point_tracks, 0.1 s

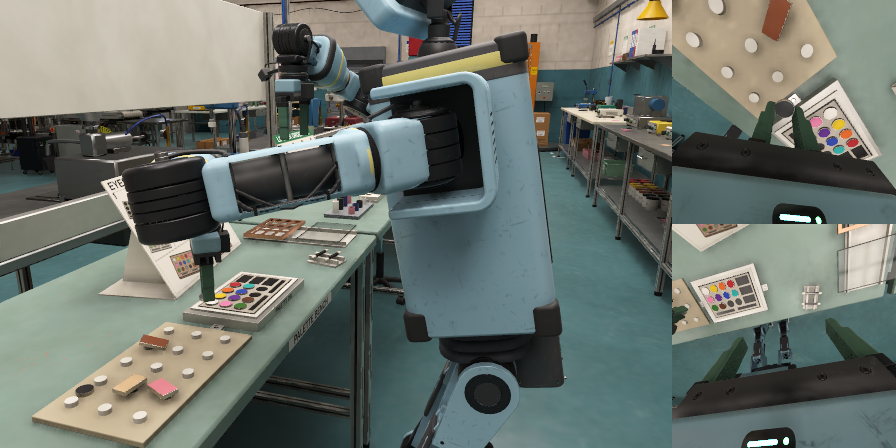R -98 -217 1229, 0 96 27, 31 -25 92, 110. L -241 127 972, 0 97 26, -33 -25 91, 25. Base. Camera 467, 0 -97 -26
0: (292.6, 78.9, 1.197)
1: (282.8, 134.0, 1.169)
2: (303.8, 129.0, 1.288)
10: (202.4, 229.0, 0.941)
11: (205.7, 286.2, 0.993)
12: (208.2, 294.9, 0.952)
base: (0.000, 0.000, 0.000)

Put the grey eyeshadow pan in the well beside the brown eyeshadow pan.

0: (292.7, 78.9, 1.197)
1: (282.8, 134.0, 1.169)
2: (303.8, 129.0, 1.288)
10: (223.0, 221.2, 0.994)
11: (224.5, 276.2, 1.044)
12: (229.0, 283.4, 1.006)
